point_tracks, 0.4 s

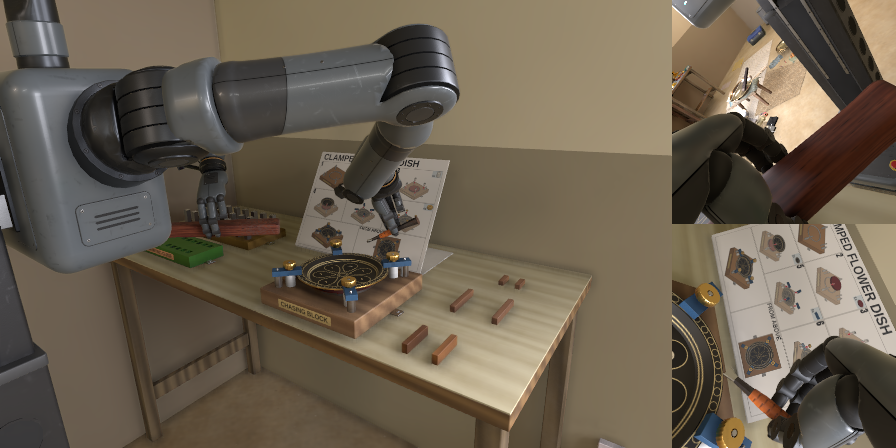R 131 10 1016, 37 87 32, -1 -34 94, 6, tips 16 37 123, 25 62 124, 6 58 124, -14 43 56. L -300 9 1091, 13 94 31, -12 -29 95, 47, tips 17 -15 124, 26 -78 125, 6 -80 125, -13 -42 56. Base. Camera 469, -4 -95 -29
0: (374.1, 180.0, 0.978)
1: (392.9, 229.3, 1.003)
2: (391.5, 225.3, 1.028)
3: (0.016, 0.037, 0.123)
4: (0.025, 0.062, 0.124)
5: (0.006, 0.058, 0.124)
6: (-0.014, 0.043, 0.056)
10: (202.6, 179.0, 1.054)
11: (215.2, 222.5, 1.123)
12: (211.3, 230.7, 1.059)
13: (0.017, -0.015, 0.124)
14: (0.026, -0.078, 0.125)
15: (0.006, -0.080, 0.125)
16: (-0.013, -0.042, 0.056)
base: (0.000, 0.000, 0.000)

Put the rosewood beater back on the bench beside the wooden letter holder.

0: (412.1, 180.3, 0.986)
1: (411.0, 232.4, 1.016)
2: (411.2, 229.5, 1.034)
3: (0.021, 0.072, 0.104)
4: (0.024, 0.047, 0.118)
5: (0.006, 0.038, 0.112)
6: (-0.013, 0.043, 0.056)
10: (202.8, 178.6, 1.055)
11: (214.9, 223.1, 1.117)
12: (211.9, 229.4, 1.066)
13: (0.022, -0.058, 0.110)
14: (0.024, -0.056, 0.120)
15: (0.006, -0.057, 0.118)
